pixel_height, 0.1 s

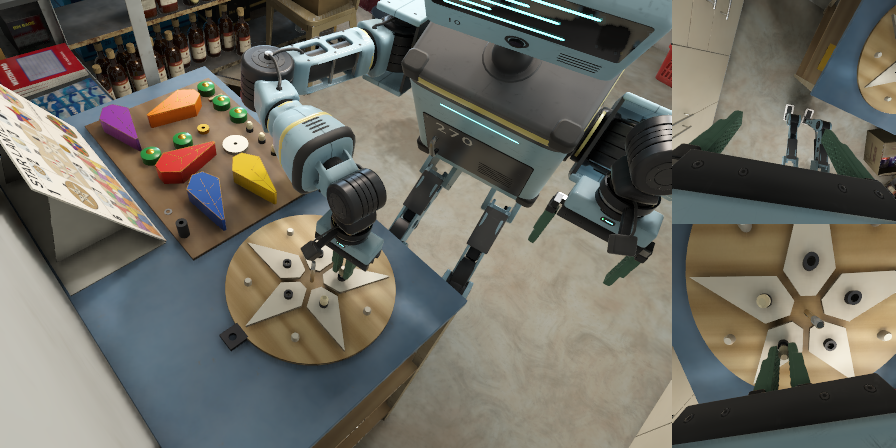R 82 736 462, 1 100 -1, -80 1 60, 14. L 412 546 388, 0 100 0, -80 0 60, 110. Base. Camera 784, 7 79 61, 100 -9 0

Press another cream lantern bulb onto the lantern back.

R342270040500500500486 L572254238 B500500500
